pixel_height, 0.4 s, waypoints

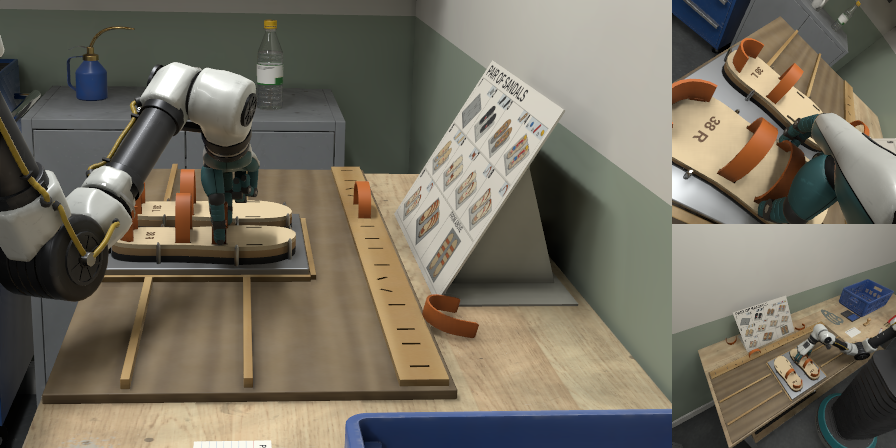R -149 456 1505, 4 100 2, -8 -1 100, 71, tips 16 3 124, 24 89 125, 7 89 125, -10 43 56, -22 42 51. Base. Camera 525, 1 29 96, 100 -3 0

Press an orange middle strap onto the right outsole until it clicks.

R220223070500500500497t500499500i500501500m500501500r500500500l500500500 B500500500
